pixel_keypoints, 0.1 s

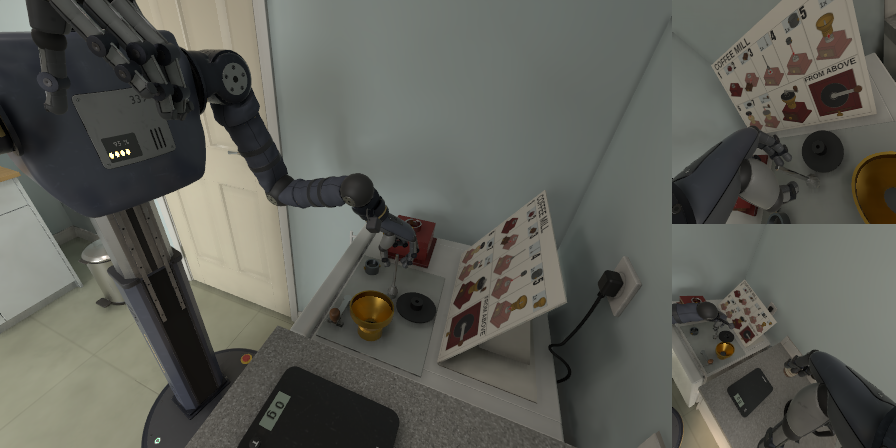R -202 -113 285, 0 84 54, 100 2 -3, 96, tips 15 -12 123, 21 106 124, 4 106 125, -13 107 122, -28 104 102. L 150 94 772, -1 84 54, -100 4 -8, 28, tips 15 -25 124, 23 -68 126, 6 -68 125, -10 -40 66, -22 -40 59. Base. Camera 626, 0 -84 -54

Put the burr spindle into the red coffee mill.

R217098500 L565495502547556501569555502t500500500i500500500m500500500r500500500l500500500 B500500500
